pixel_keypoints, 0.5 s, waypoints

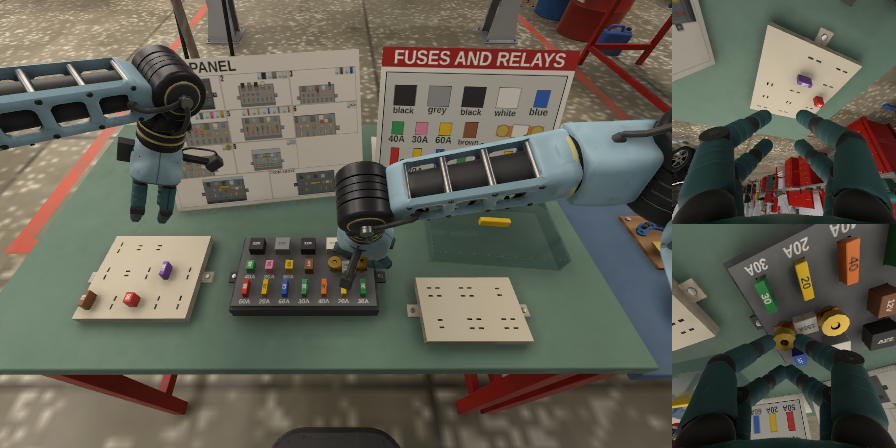R 55 51 558, 10 36 93, -94 -28 21, 16, tips 18 -15 130, 19 17 131, -19 7 127, -19 -3 127. L -313 -29 508, -47 67 57, 35 73 -58, 25, tips 19 20 131, 19 -21 131, -19 -21 131, -19 20 131. Base. Head 0 52. Camera 541, 0 -62 -78

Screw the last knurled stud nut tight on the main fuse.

R518492524535557478533542488t501528485i500459473m500471479r500528479 L324386501314485503314462498t500500500i500501500m500500500r500500500 B500500500
